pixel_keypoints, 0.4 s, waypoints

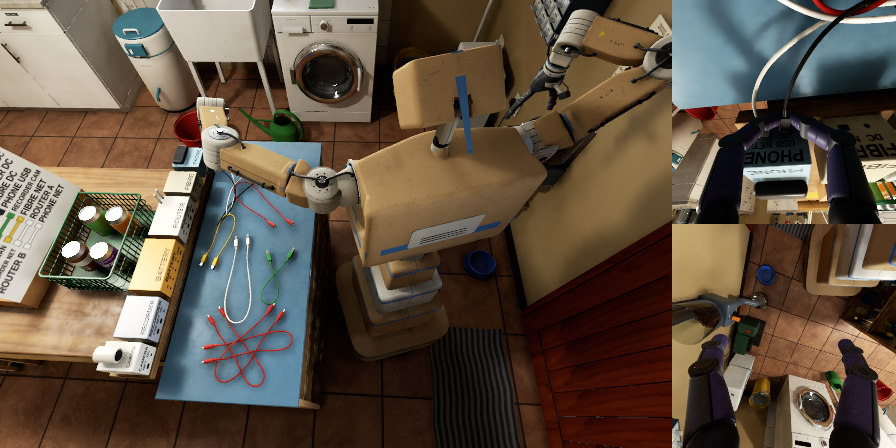R 619 -362 1113, 3 48 88, -97 23 -9, 126, tips 0 -74 146, 0 74 147. L -456 -210 1290, -31 41 86, -13 87 -47, 10, tips 0 15 146, 0 -11 145. Base. Camera 1077, -3 -48 -88

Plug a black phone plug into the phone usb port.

R710283500 L376384501375417502376411498t500488495i500516493 B500500500
